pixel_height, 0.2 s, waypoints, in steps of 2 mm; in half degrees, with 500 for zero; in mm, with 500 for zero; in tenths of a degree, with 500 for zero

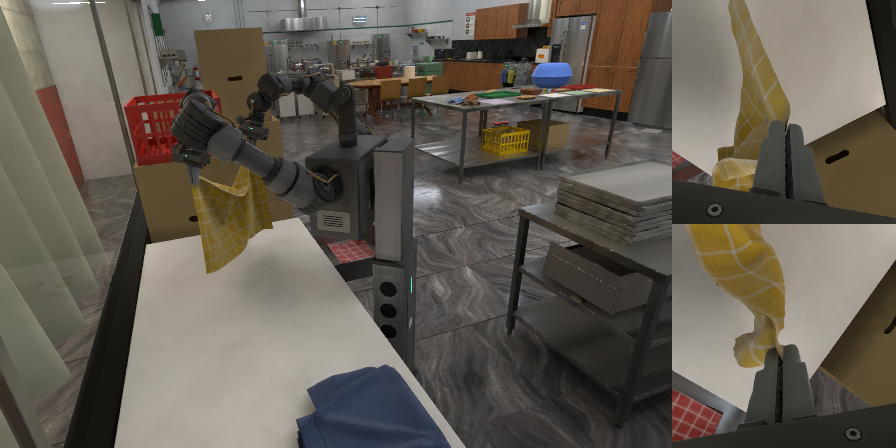R -373 401 1673, -29 95 -11, -90 -24 35, 2. L -497 401 1354, -15 95 27, -90 -24 35, 2. Base. Camera 1604, -2 40 92, 100 5 0

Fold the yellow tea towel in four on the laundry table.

R248153603500499499499 L194178603500499499500 B500500500
